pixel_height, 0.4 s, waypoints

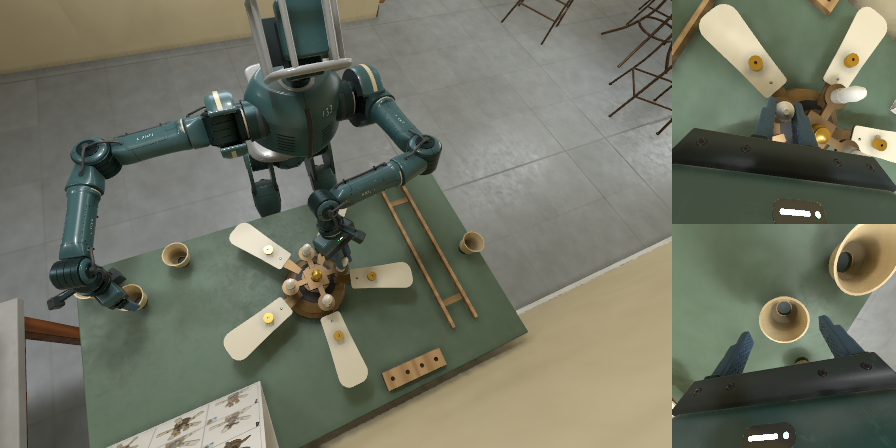R -488 913 189, 0 100 0, -76 0 65, 91. L 111 826 278, 34 87 -36, -72 0 -69, 22. Base. Camera 1024, 10 90 43, 99 -11 0

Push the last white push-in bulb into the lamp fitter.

L342262180500501500478 B500500500
